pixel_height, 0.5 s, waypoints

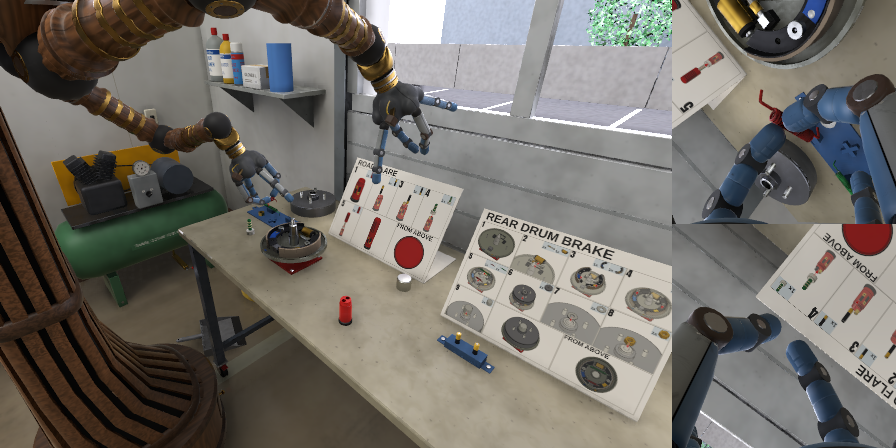R 214 252 900, 52 84 13, -47 16 87, 14, tips 0 -17 179, 146 0 157, 0 17 179, -146 0 158. L -216 480 1085, 50 86 2, -62 38 -69, 5, tips 0 12 163, 123 0 174, 0 -13 163, -116 0 177. Base. Camera 653, 0 47 88, 100 0 0

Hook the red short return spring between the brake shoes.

R418147401500500500501i500500500m500500500r500500500 L271214161516497529495t500494495i493500503m500511492r500500500 B500500500
